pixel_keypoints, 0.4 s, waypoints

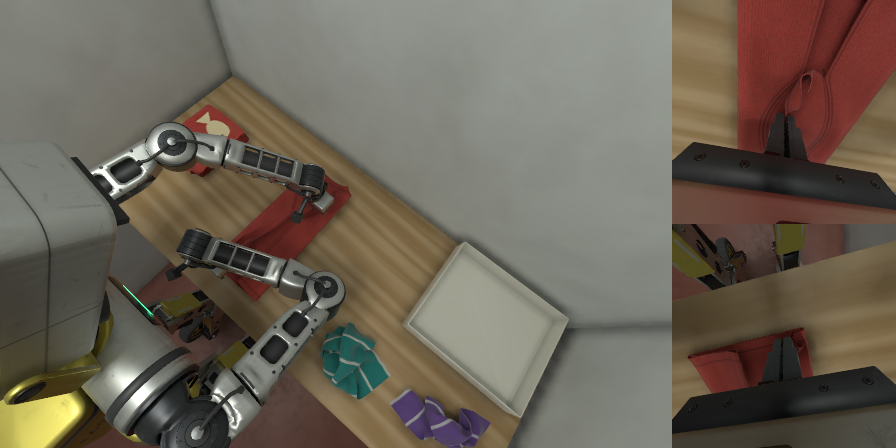R -320 111 838, -11 31 94, -76 -64 12, 2. L -65 -60 917, -2 22 98, -76 -64 12, 3. Base. Camera 1653, 8 -34 -94

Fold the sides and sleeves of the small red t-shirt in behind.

R369539500390566494378548502 L474447499472461501484475495 B499500500
